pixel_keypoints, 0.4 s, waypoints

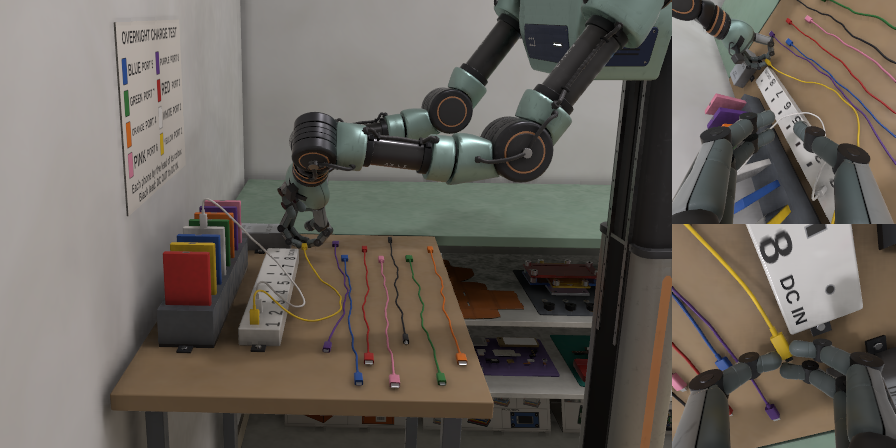R -67 52 1678, -1 96 27, -94 -10 33, 2, tips 0 -11 130, 12 13 131, -12 3 128. L -60 -14 1348, -12 47 87, 62 72 -31, 20, tips 0 19 145, 12 -18 147, -12 -18 147. Base. Camera 1398, 1 -96 -27

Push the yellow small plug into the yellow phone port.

R473425481478506473471506472t500507496i500491495m500499499 L463433514465496513452472513t500500500i500500500m500500500 B500500500
